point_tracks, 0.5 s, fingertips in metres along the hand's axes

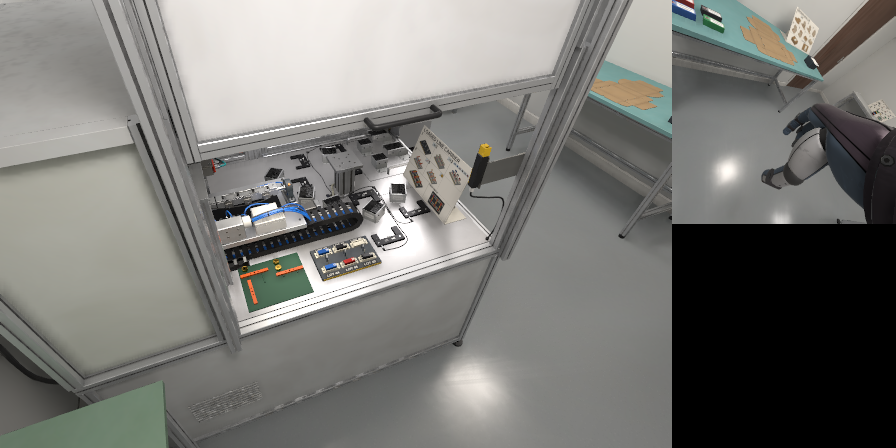R 1196 -1287 2784, 2 72 69, 88 32 -35, 37, tips 13 5 104, 12 74 105, 5 36 62, -8 33 55, -18 33 50. Base. Camera 1252, 0 -72 -69
0: (502.0, 30.8, 2.701)
1: (493.3, 47.7, 2.794)
2: (501.3, 48.9, 2.774)
3 thumb: (0.013, 0.005, 0.104)
4 index: (0.012, 0.074, 0.105)
5 middle: (0.005, 0.036, 0.062)
6 ring: (-0.008, 0.033, 0.055)
7 little: (-0.018, 0.033, 0.050)
base: (0.000, 0.000, 0.000)

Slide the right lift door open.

0: (502.1, 30.9, 2.701)
1: (493.4, 47.8, 2.794)
2: (501.5, 49.0, 2.774)
base: (-0.029, 0.077, 0.083)
